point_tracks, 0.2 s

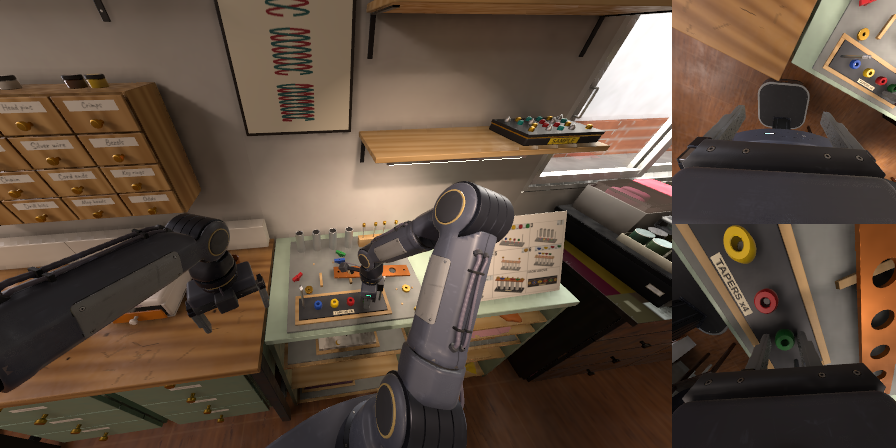R 107 262 787, 1 78 62, 18 -62 77, 38. L -214 194 493, 0 78 63, 88 -30 37, 110. Base. Camera 738, 0 -77 -63
0: (368.8, 276.5, 0.712)
1: (365.2, 305.9, 0.765)
2: (366.5, 291.4, 0.809)
10: (218.8, 277.9, 0.417)
11: (266.3, 299.4, 0.517)
12: (204.0, 326.5, 0.469)
base: (0.000, 0.000, 0.000)

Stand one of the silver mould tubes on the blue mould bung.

0: (368.9, 271.2, 0.699)
1: (365.1, 301.5, 0.752)
2: (366.7, 287.0, 0.796)
10: (218.9, 277.8, 0.418)
11: (266.3, 299.4, 0.518)
12: (204.1, 326.4, 0.469)
